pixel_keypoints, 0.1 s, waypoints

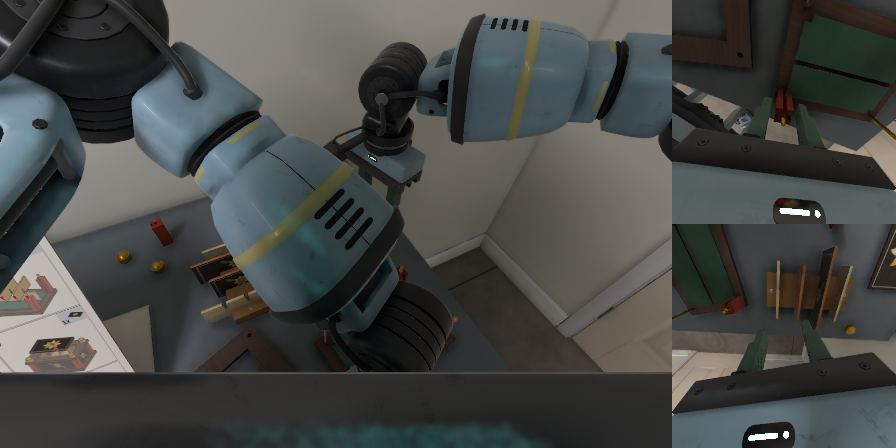R 69 -36 551, 0 65 76, -67 -57 48, 47. L 54 229 437, 0 64 77, 78 -47 40, 34. Base. Head 0 50. Camera 541, 0 -64 -76

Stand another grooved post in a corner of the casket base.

R523388515534489515506459512 L549713499551735498525773502 B500500500 E501500
